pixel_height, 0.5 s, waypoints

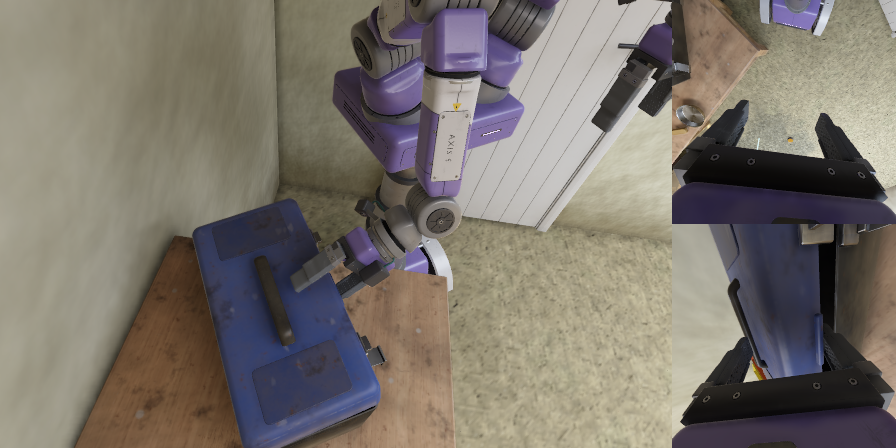R 20 597 352, -74 61 -30, 56 79 23, 94. L 453 330 509, 0 100 0, 89 0 45, 94. Camera 775, 7 77 63, 100 -8 0

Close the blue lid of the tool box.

R322287173500500501499 L628111445
